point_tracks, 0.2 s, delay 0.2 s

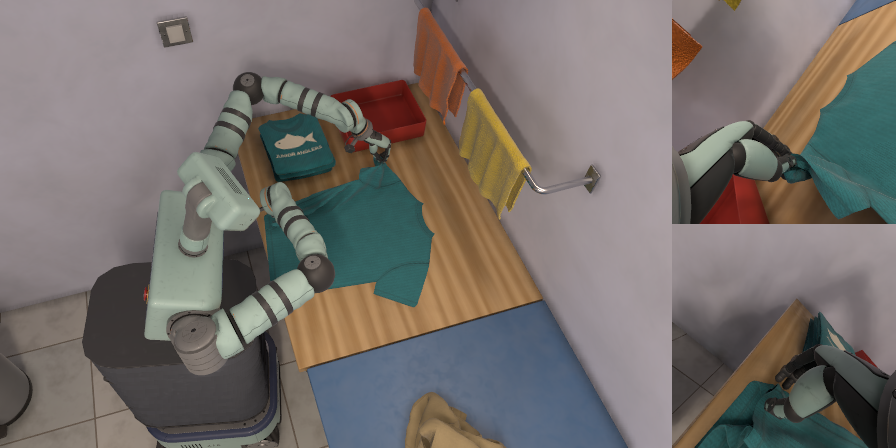R -190 -42 1787, 0 58 82, -19 -80 57, 23, tips 12 22 104, 18 57 105, 3 58 105. L 129 -196 1796, 1 58 82, -100 7 -4, 0, tips 18 -44 101, 18 -51 107, 4 -35 99. Base. Camera 2265, 0 -57 -82
0: (268.0, 183.8, 1.689)
1: (272.7, 214.7, 1.775)
2: (270.8, 203.4, 1.799)
3: (0.012, 0.022, 0.104)
4: (0.018, 0.057, 0.105)
5: (0.003, 0.058, 0.105)
10: (380.1, 130.2, 1.698)
11: (374.6, 158.4, 1.796)
12: (381.2, 157.9, 1.797)
13: (0.018, -0.044, 0.101)
14: (0.018, -0.051, 0.107)
15: (0.004, -0.035, 0.099)
base: (0.000, 0.000, 0.000)

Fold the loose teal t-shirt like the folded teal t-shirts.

0: (268.0, 183.8, 1.689)
1: (272.6, 214.0, 1.776)
2: (271.0, 204.0, 1.798)
3: (0.013, 0.026, 0.104)
4: (0.018, 0.056, 0.105)
5: (0.003, 0.056, 0.105)
10: (380.1, 130.2, 1.698)
11: (374.6, 158.4, 1.796)
12: (381.2, 158.0, 1.797)
13: (0.019, -0.073, 0.078)
14: (0.015, -0.019, 0.089)
15: (0.004, -0.033, 0.098)
base: (0.000, 0.000, 0.001)
